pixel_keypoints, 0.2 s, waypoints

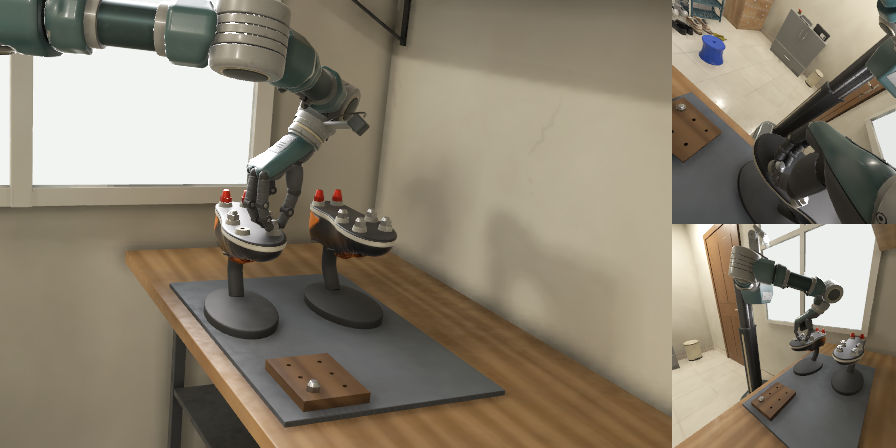R -100 -5 1328, -9 96 25, -81 7 -58, 11, tips 15 32 124, 24 59 125, 6 58 125, -10 42 56, -22 42 51. Base. Camera 533, 10 -96 -25

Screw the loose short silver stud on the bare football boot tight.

R442384499442494497431495502t504518495i498494498m500494497r500501500l500500500 B500500500
